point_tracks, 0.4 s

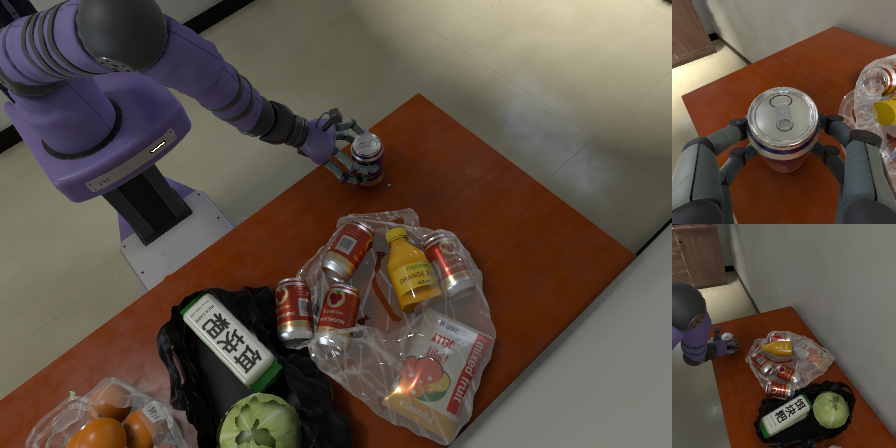R 64 -136 1011, 86 25 45, 1 87 -49, 53, tips 18 -35 146, 18 35 146, -18 36 146, -18 -36 146. Camera 1629, -9 -48 -87
0: (315.0, 138.0, 0.956)
1: (365.3, 142.9, 1.029)
2: (366.6, 171.7, 0.993)
3: (0.018, -0.035, 0.146)
4: (0.018, 0.035, 0.146)
5: (-0.018, 0.036, 0.146)
6: (-0.018, -0.036, 0.146)

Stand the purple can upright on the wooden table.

0: (315.5, 139.5, 0.961)
1: (365.7, 147.1, 1.030)
2: (366.7, 169.9, 1.001)
3: (0.018, -0.020, 0.143)
4: (0.018, 0.010, 0.140)
5: (-0.018, 0.011, 0.140)
6: (-0.018, -0.011, 0.140)
